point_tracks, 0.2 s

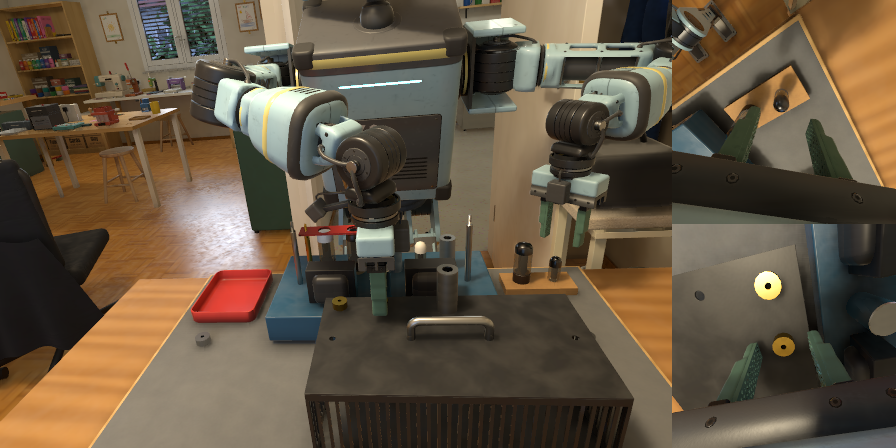R 65 104 632, 9 91 41, 10 -41 91, 50. L 418 20 795, 10 91 41, 62 27 -74, 50. Base. Camera 691, -9 -91 -41
0: (374.2, 219.4, 0.583)
1: (378.8, 308.0, 0.600)
2: (379.0, 281.1, 0.663)
10: (568.8, 171.8, 0.746)
11: (580.2, 239.4, 0.769)
12: (542.1, 228.4, 0.821)
base: (0.000, 0.000, 0.000)

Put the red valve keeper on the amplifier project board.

0: (368.0, 196.8, 0.590)
1: (372.6, 285.1, 0.607)
2: (373.4, 260.6, 0.670)
10: (568.7, 171.7, 0.746)
11: (580.1, 239.3, 0.770)
12: (542.0, 228.3, 0.822)
